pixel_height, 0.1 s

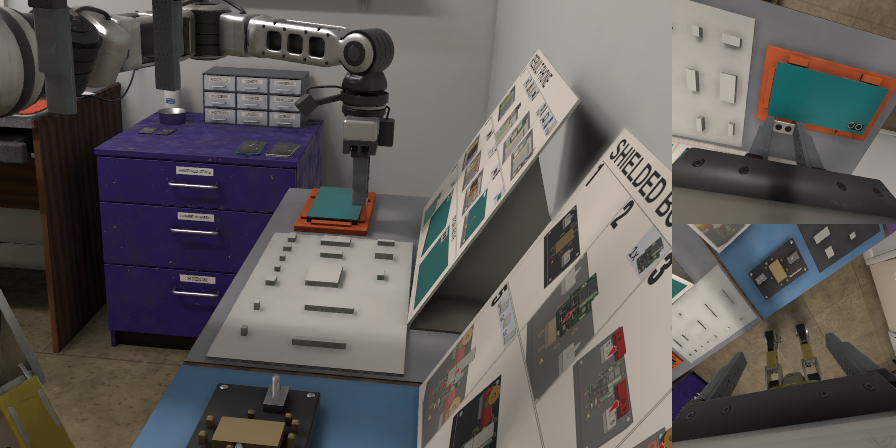R -166 109 617, 0 100 0, -45 0 -89, 110. L 48 346 1120, 0 100 0, 12 0 99, 28. Base. Camera 394, 1 33 94, 100 -3 0

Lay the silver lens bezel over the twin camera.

R118084285 L358182047500500500472
